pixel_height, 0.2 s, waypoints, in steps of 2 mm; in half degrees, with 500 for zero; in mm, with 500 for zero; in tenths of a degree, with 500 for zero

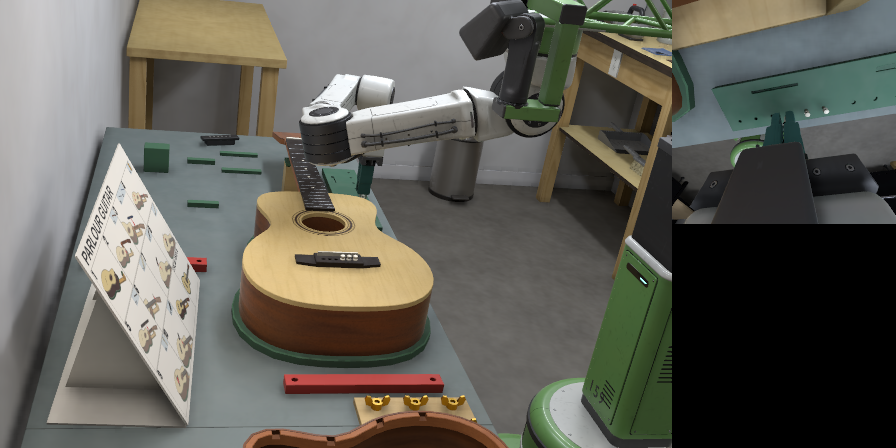R 149 697 1760, 0 100 0, -16 0 99, 7. Base. Camera 1624, 5 41 91, 99 -12 0

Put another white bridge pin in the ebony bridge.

R360177481500500500493 B500500500
